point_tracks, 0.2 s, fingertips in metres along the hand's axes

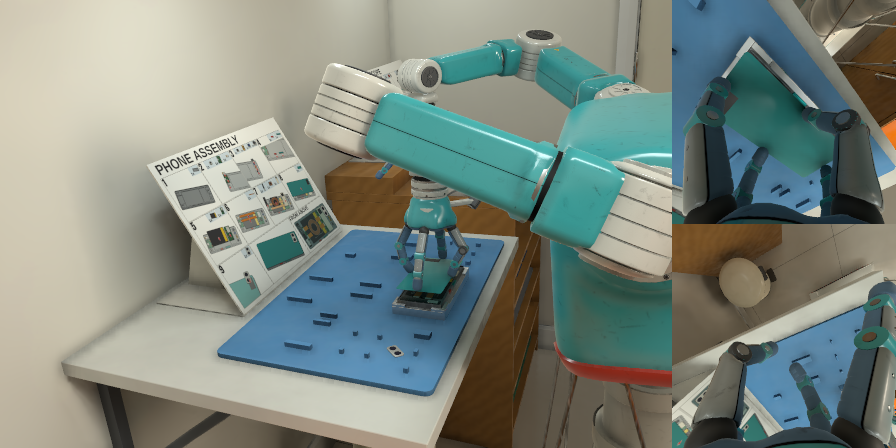R 189 -99 1286, 9 94 33, -9 34 -94, 22, tips 0 -18 123, 96 0 108, 0 18 123, -96 0 109. L 160 75 1012, 6 96 27, 91 6 -41, 57, tips 0 35 123, 75 0 121, 0 -35 123, -76 0 122. Base. Camera 480, -9 -94 -33
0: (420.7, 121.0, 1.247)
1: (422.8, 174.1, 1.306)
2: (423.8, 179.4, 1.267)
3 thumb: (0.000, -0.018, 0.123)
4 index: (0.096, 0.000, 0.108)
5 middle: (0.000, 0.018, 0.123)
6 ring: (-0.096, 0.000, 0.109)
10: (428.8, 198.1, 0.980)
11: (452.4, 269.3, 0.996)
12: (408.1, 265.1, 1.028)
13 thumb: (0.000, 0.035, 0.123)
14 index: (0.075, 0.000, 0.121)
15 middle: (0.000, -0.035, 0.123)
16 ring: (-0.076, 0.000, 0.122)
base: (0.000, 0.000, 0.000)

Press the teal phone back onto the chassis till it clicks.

0: (420.6, 121.0, 1.247)
1: (422.7, 174.1, 1.306)
2: (423.7, 179.4, 1.267)
5 middle: (0.000, 0.017, 0.123)
10: (429.9, 201.6, 0.982)
11: (448.9, 272.3, 1.002)
12: (413.3, 268.8, 1.027)
13 thumb: (0.000, 0.027, 0.121)
14 index: (0.075, 0.000, 0.122)
15 middle: (0.000, -0.024, 0.120)
